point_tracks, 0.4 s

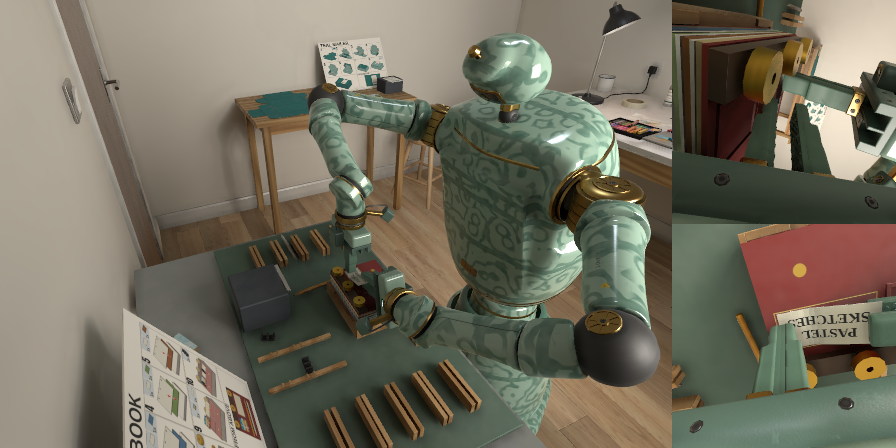R 34 100 976, 2 84 54, 41 48 -77, 0. L 70 125 917, -41 -23 88, -12 -95 -30, 13. Base. Camera 699, -2 -84 -54
0: (349.7, 222.3, 0.912)
1: (347.7, 263.1, 0.984)
2: (351.4, 267.8, 0.969)
10: (395.9, 301.0, 0.811)
11: (365.9, 272.9, 0.912)
12: (367.4, 286.5, 0.922)
base: (0.000, 0.000, 0.000)

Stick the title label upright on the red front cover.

0: (349.7, 225.4, 0.917)
1: (347.7, 265.5, 0.989)
2: (351.4, 270.4, 0.974)
10: (400.2, 304.3, 0.797)
11: (369.3, 275.4, 0.898)
12: (370.8, 289.1, 0.908)
